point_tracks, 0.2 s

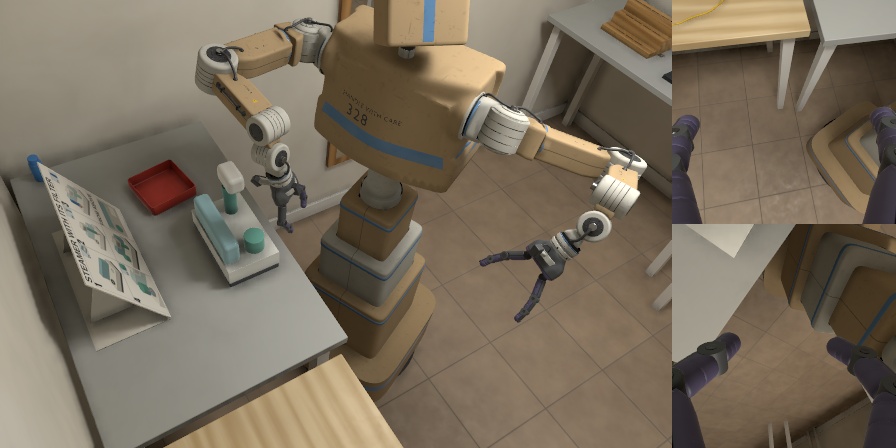R -103 -21 1482, 20 59 79, 38 -79 49, 66, tips 0 -42 146, 0 41 147. L 375 145 1288, -70 60 39, -38 -78 50, 126, tips 0 75 146, 0 -74 147. Base. Camera 1320, 7 -64 -76
0: (282.9, 185.2, 1.387)
1: (288.4, 227.9, 1.461)
2: (302.1, 202.1, 1.503)
3: (0.000, -0.042, 0.146)
4: (0.000, 0.041, 0.147)
10: (546.5, 256.9, 1.242)
11: (484.8, 261.2, 1.325)
12: (519.1, 315.3, 1.252)
13: (0.000, 0.075, 0.146)
14: (0.000, -0.074, 0.147)
base: (0.000, 0.000, 0.000)

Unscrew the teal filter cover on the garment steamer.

0: (274.5, 185.7, 1.384)
1: (272.8, 229.2, 1.454)
2: (283.4, 203.9, 1.504)
3: (0.000, -0.041, 0.146)
10: (546.6, 257.0, 1.242)
11: (484.8, 261.1, 1.325)
12: (519.1, 315.3, 1.252)
